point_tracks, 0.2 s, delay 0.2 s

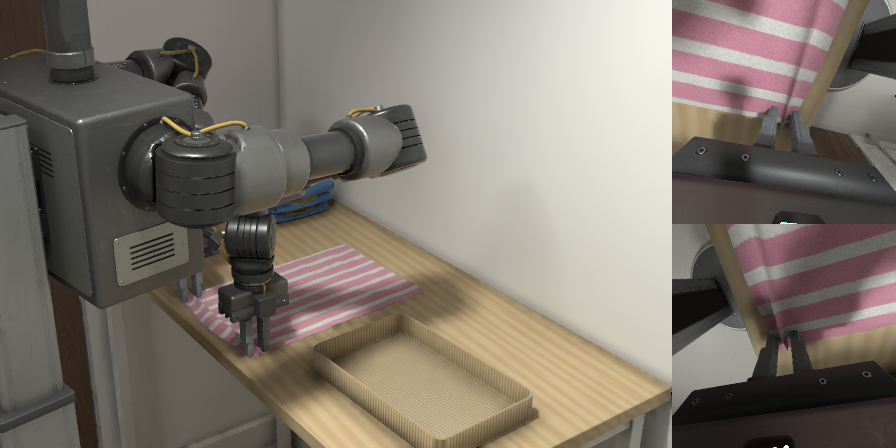R -137 208 1632, 0 91 41, 80 -25 55, 18. L -276 129 1810, 0 91 41, -80 25 -55, 18. Base. Camera 867, 0 -91 -41
0: (252.1, 282.7, 1.583)
1: (245.1, 348.7, 1.622)
2: (264.2, 341.6, 1.643)
10: (184.7, 233.7, 1.761)
11: (180.0, 294.3, 1.800)
12: (198.0, 288.5, 1.821)
base: (0.000, 0.000, 0.000)

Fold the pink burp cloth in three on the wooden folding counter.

0: (255.0, 282.8, 1.587)
1: (250.2, 347.9, 1.628)
2: (264.8, 342.4, 1.644)
10: (187.1, 234.3, 1.765)
11: (184.6, 294.0, 1.806)
12: (198.3, 289.5, 1.822)
